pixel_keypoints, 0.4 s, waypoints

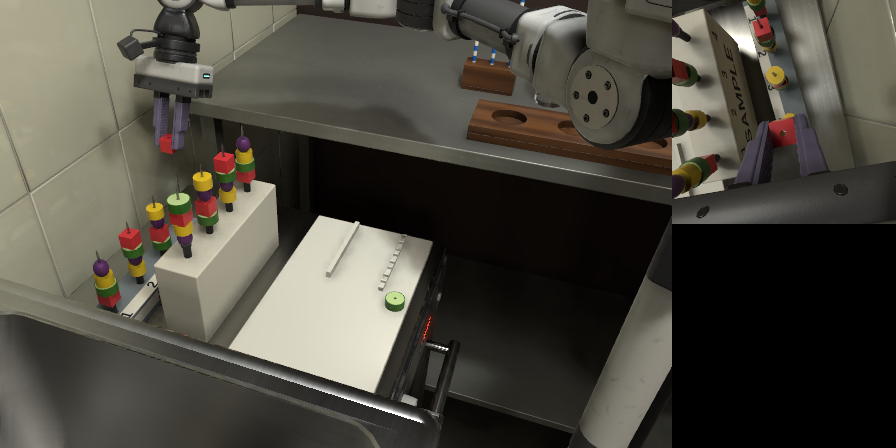R -261 -132 934, -15 95 26, -93 -23 29, 21. Base. Camera 664, 1 -81 -59

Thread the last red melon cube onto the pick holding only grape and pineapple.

R342285521347402521328396519 B500500500
